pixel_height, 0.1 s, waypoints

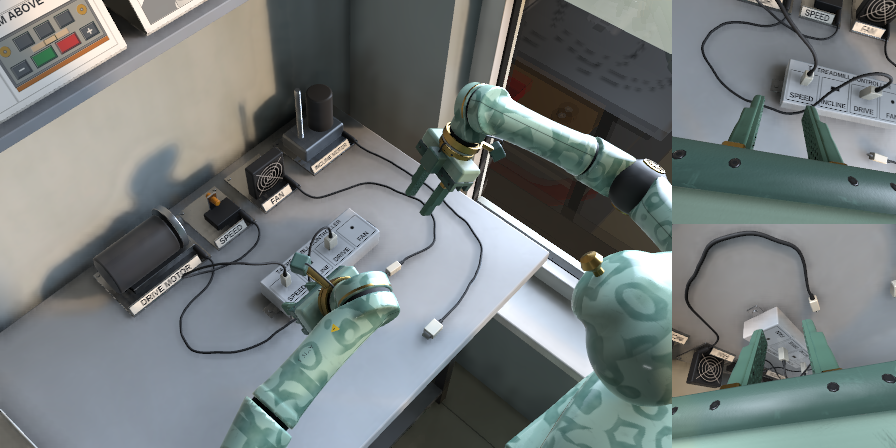R 136 1050 825, -43 88 -20, 46 2 -89, 40. L -70 1038 615, -48 74 47, 70 0 72, 42. Base. Camera 1162, -1 81 59, 100 1 0

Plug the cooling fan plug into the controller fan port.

R414224084499487498500 L270321140484500484500 B500500500
